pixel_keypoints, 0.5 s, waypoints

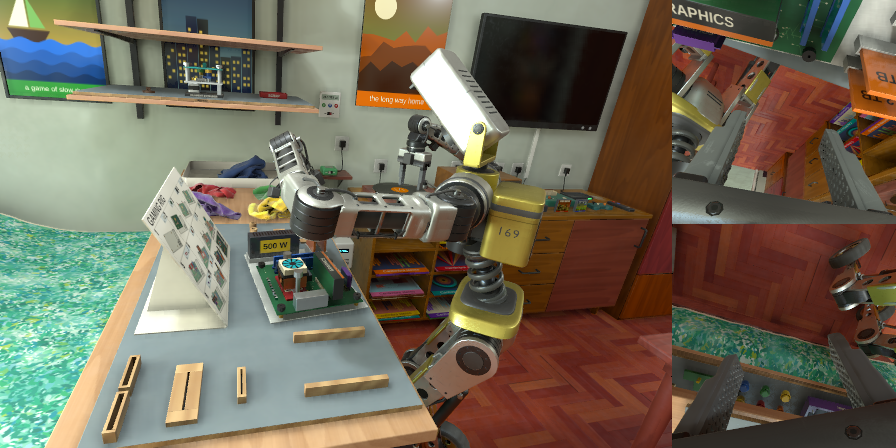R 266 -142 1382, -8 93 37, 69 32 -66, 69. L -37 -27 1032, 41 76 51, -37 -37 85, 60. Base. Camera 558, 8 -93 -36

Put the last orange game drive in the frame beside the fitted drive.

R578389500 L471428487486476488498491487 B500500500
